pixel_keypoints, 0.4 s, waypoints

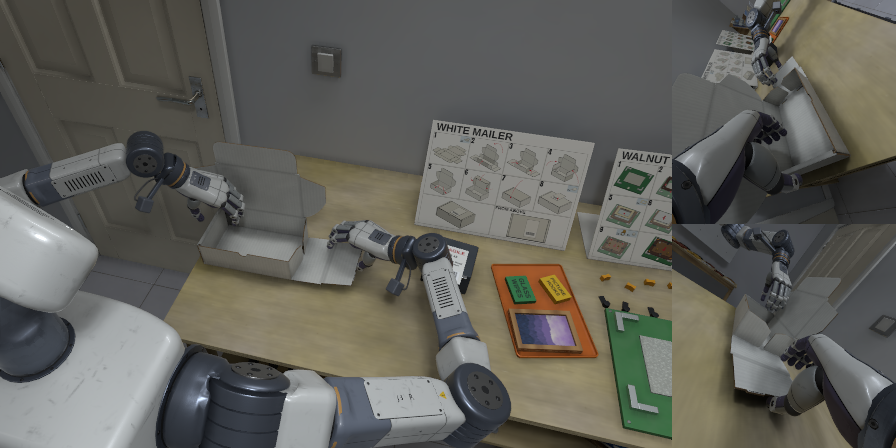R 19 70 1121, -47 37 80, -70 -71 -9, 59, tips 15 10 125, 21 84 126, 4 85 125, -12 85 122, -27 87 109. L -267 -13 1116, 1 53 85, -100 -7 5, 64, tips 15 -8 124, 21 -87 125, 4 -87 125, -13 -87 122, -28 -90 109. Base. Camera 894, 2 -69 -72

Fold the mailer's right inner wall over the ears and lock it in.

R535519501520565501494525501t500498499i500500500m500500500r500500500l500500500 L399452516386511497427509506t500503500i499497500m500497500r500498500l500498499
